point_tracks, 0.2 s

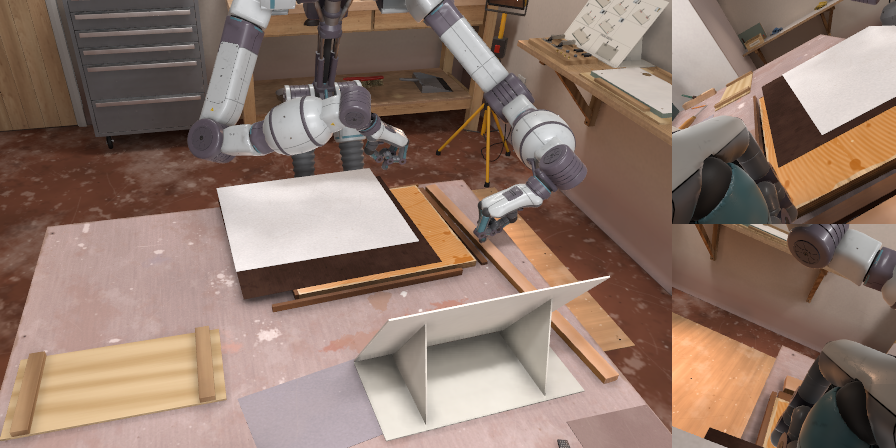R 143 -169 1659, -7 70 71, 98 -10 19, 0, tips 29 54 100, 26 59 153, 9 54 93. L 377 35 1450, -18 78 59, 93 -6 36, 0, tips 30 -54 100, 26 -59 153, 9 -54 93. Base. Camera 1678, 2 -82 -57
0: (390.1, 130.7, 1.574)
1: (381.1, 164.8, 1.657)
2: (387.7, 164.3, 1.661)
3: (0.029, 0.054, 0.100)
4: (0.026, 0.059, 0.153)
5: (0.009, 0.054, 0.093)
10: (500.8, 198.2, 1.379)
11: (487.4, 236.5, 1.454)
12: (480.8, 237.0, 1.447)
13: (0.030, -0.054, 0.100)
14: (0.026, -0.059, 0.153)
15: (0.009, -0.054, 0.093)
base: (0.000, 0.000, 0.000)

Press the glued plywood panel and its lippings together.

0: (390.0, 130.7, 1.574)
1: (381.0, 164.8, 1.657)
2: (387.7, 164.3, 1.661)
3: (0.030, 0.055, 0.100)
4: (0.025, 0.060, 0.153)
5: (0.008, 0.054, 0.092)
10: (506.2, 204.7, 1.359)
11: (492.7, 243.3, 1.434)
12: (486.0, 243.9, 1.427)
13: (0.030, -0.055, 0.100)
14: (0.026, -0.060, 0.153)
15: (0.009, -0.055, 0.093)
